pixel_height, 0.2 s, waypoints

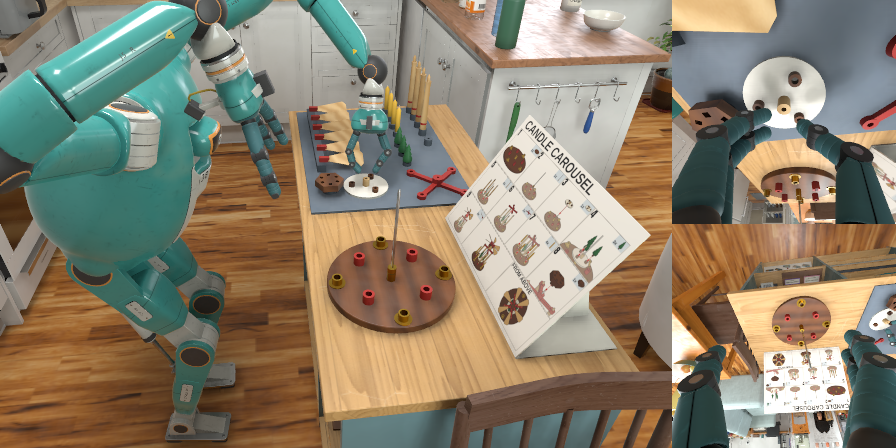R -91 389 682, 34 94 3, -7 0 100, 126, tips 0 -75 146, 12 74 147, -12 74 147. L 84 660 1132, -3 96 -29, 100 0 -9, 27, tips 0 23 146, 12 -22 147, -12 -22 147. Base. Camera 728, 0 60 80, 100 -1 0

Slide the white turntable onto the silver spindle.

R273160339i500500500 L366169059500500500499t500500500i500500500m500500500
